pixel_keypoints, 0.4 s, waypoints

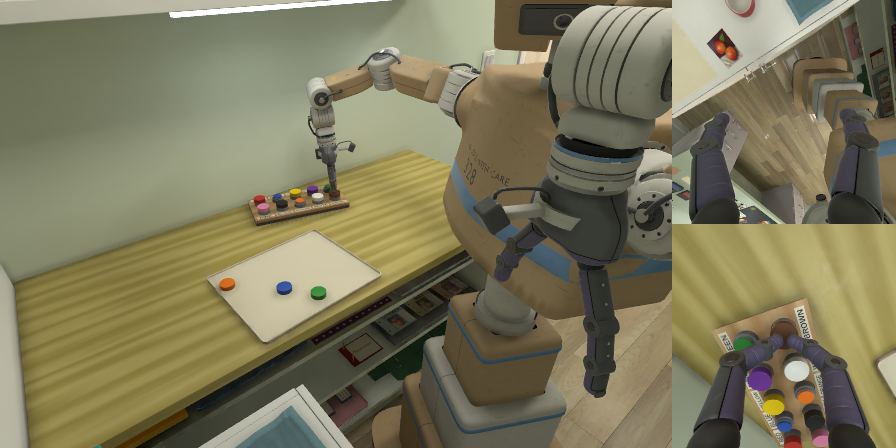R -6 -125 1341, 14 84 51, -1 52 -85, 4, tips 0 -9 146, 0 11 147. L 202 91 398, 3 85 52, -17 -51 84, 126, tips 0 75 146, 0 -74 147. Base. Camera 661, -3 -85 -52

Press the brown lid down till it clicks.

R492392501497442498497444504t500508498i500489497 L738477500
